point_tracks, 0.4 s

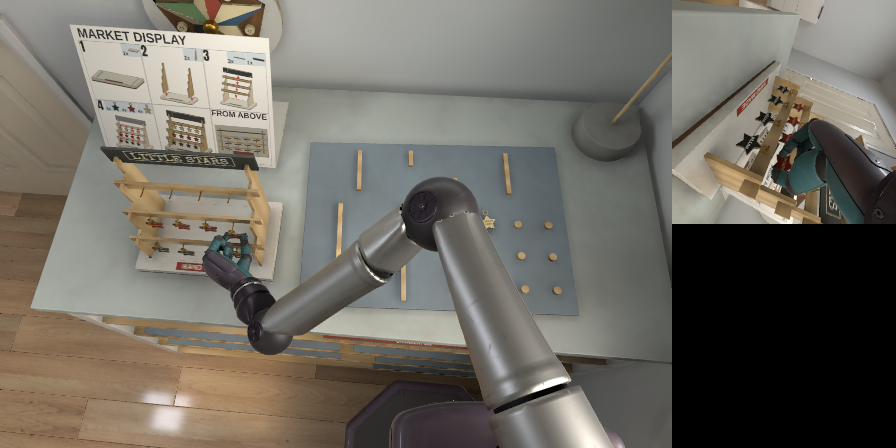R -203 29 942, 9 -74 67, -100 -7 6, 8, tips 16 30 125, 16 62 126, 7 45 67, -10 42 59, -21 41 53. Base. Camera 988, -4 -38 -92
0: (217.8, 287.4, 0.861)
1: (240.1, 238.1, 0.941)
2: (226.3, 237.2, 0.943)
3: (0.016, 0.030, 0.125)
4: (0.016, 0.062, 0.126)
5: (0.007, 0.045, 0.067)
6: (-0.010, 0.042, 0.059)
7: (-0.021, 0.041, 0.053)
base: (0.000, 0.000, 0.000)

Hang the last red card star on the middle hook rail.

0: (219.7, 281.4, 0.870)
1: (239.8, 232.8, 0.949)
2: (230.0, 232.2, 0.951)
3: (0.017, 0.037, 0.122)
4: (0.017, 0.055, 0.124)
5: (0.006, 0.045, 0.066)
